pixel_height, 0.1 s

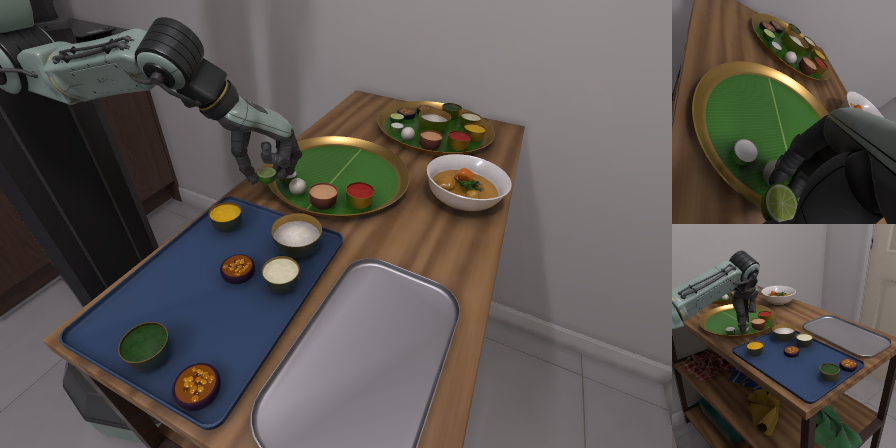R -120 383 591, 0 100 -1, 88 1 48, 32, tips 19 29 149, 31 80 150, 8 80 149, -13 51 69. Base. Camera 456, 2 65 76, 100 -4 0

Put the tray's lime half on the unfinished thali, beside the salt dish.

R276157073501486500485t500507499i499496499m500497499r500500500 B500500500
